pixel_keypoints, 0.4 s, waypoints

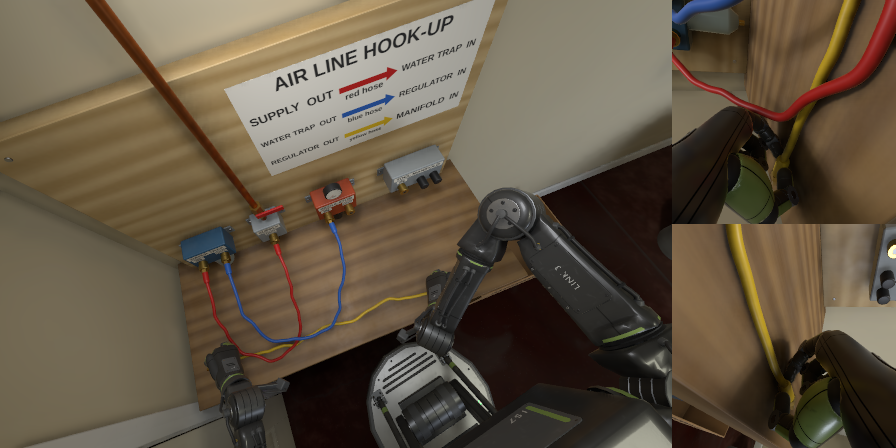R 316 174 824, 73 10 68, -26 -87 41, 3, tips 18 34 106, 19 60 107, 6 44 63, -10 42 56, -22 41 51. L -309 381 806, -55 48 68, 26 88 -41, 3, tips 17 -35 105, 18 -61 107, 6 -45 63, -10 -42 56, -22 -42 51. Base. Camera 854, -11 -40 -91

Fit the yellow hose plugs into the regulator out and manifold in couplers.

R591584455615586461613578457t500505497i500494497m500501499r499502499l500501499 L414710445398726453398717449t502491496i502509496m500500500r500500500l500500499 B500500500
